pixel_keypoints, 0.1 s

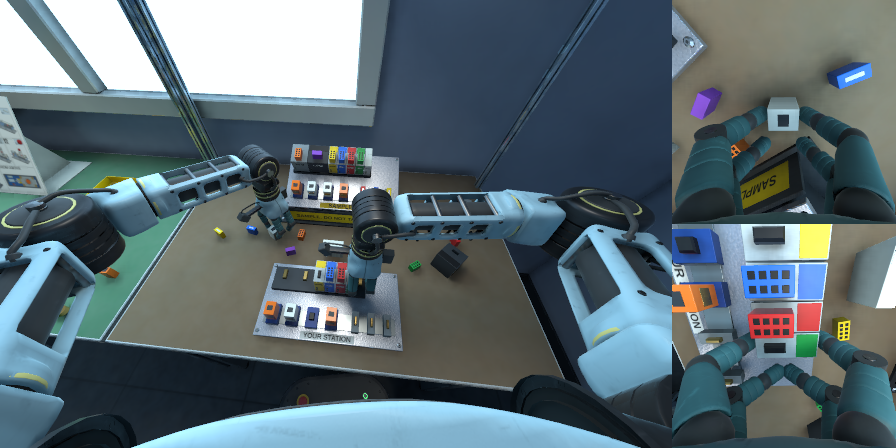R 56 125 520, -1 61 79, 10 -78 61, 49, tips 18 -30 130, 19 35 131, -19 6 125, -19 -7 125. L -168 8 659, 0 62 78, -74 -53 41, 28, tips 19 21 132, 19 -23 131, -19 -22 131, -19 21 131. Base. Camera 550, 0 -62 -78

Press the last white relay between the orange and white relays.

R529537492522601488524556498t500495500i500505500m500505500r500495500 L433459500439499495445507506t500494500i500511500m500511500r500494500 B500500500
